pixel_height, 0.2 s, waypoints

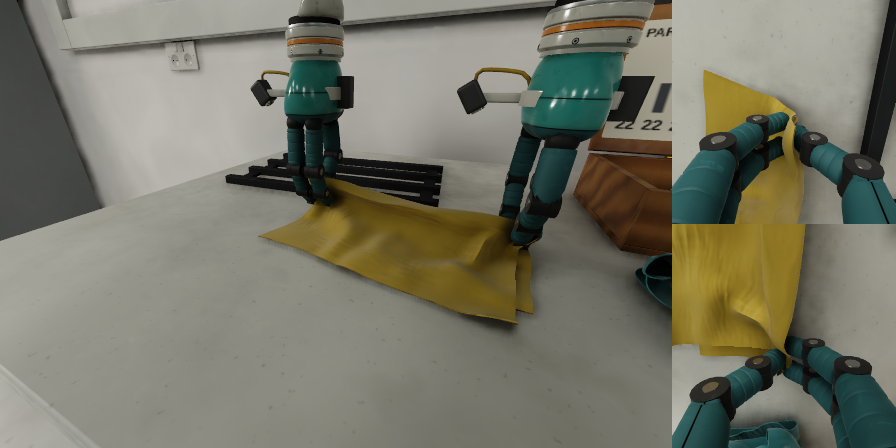R 186 124 248, -1 100 0, 42 1 91, 0, tips 0 -7 146, 12 6 148, -12 6 147. L -21 121 344, 0 100 1, 42 -1 91, 0, tips 0 11 146, 12 -3 148, -12 -2 148. Base. Head 25 26. Camera 161, 0 44 90, 100 0 0

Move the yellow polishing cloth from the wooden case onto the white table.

R517228029500500500500t500512494i500489495m500490496 L324194031500500500500t500490496i500509496m500508497 E500500
